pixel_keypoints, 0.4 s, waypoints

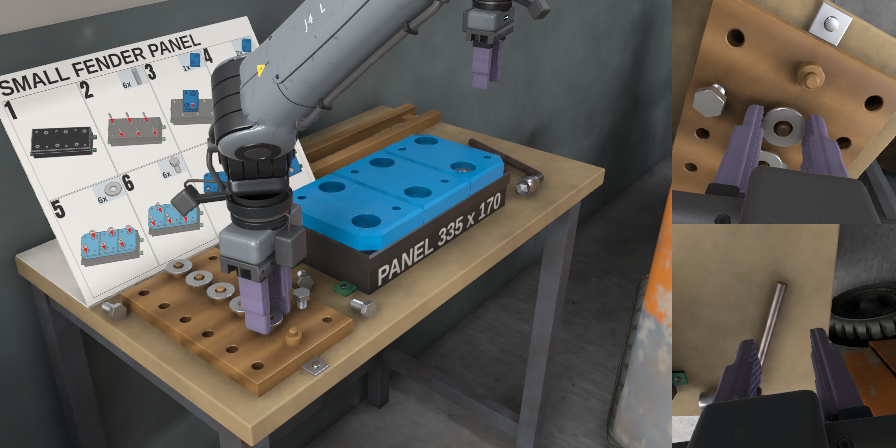R 264 -257 1280, 1 87 48, 54 -41 73, 40. L -78 100 834, 2 87 48, -46 44 -77, 32. Base. Camera 511, -1 -87 -48

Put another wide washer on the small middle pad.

L425436475420597479442565476 B500500500
